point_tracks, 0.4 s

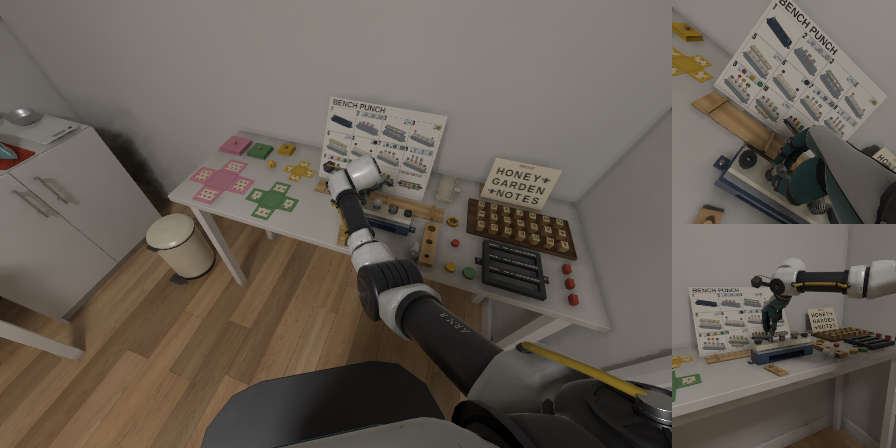R 93 -94 868, 1 60 80, 34 -75 56, 12, tips 16 33 124, 24 60 125, 6 60 125, -10 43 56, -22 42 51. Base. Camera 1517, 0 -64 -77
0: (366.3, 166.4, 0.772)
1: (362.0, 198.0, 0.859)
2: (364.7, 191.2, 0.877)
3: (0.016, 0.033, 0.124)
4: (0.024, 0.060, 0.125)
5: (0.006, 0.060, 0.125)
6: (-0.010, 0.043, 0.056)
7: (-0.022, 0.042, 0.051)
base: (0.000, 0.000, 0.000)

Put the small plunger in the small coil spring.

0: (366.4, 167.4, 0.775)
1: (362.6, 197.5, 0.865)
2: (364.3, 193.2, 0.877)
3: (0.016, 0.052, 0.118)
4: (0.022, 0.051, 0.122)
5: (0.006, 0.048, 0.120)
6: (-0.011, 0.042, 0.056)
7: (-0.021, 0.041, 0.051)
